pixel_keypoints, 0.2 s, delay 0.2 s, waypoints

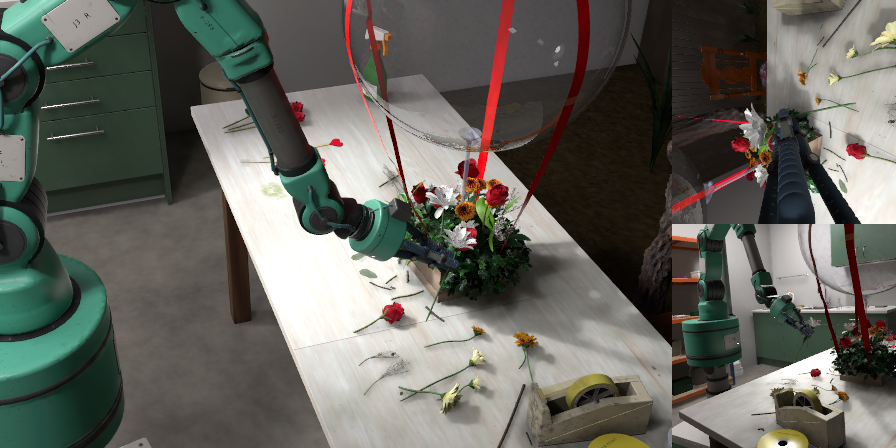R 212 70 1738, 82 34 46, -18 92 -36, 9. Camera 1279, 1 -82 -57

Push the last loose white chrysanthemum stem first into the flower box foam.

R546503500601502496601520500
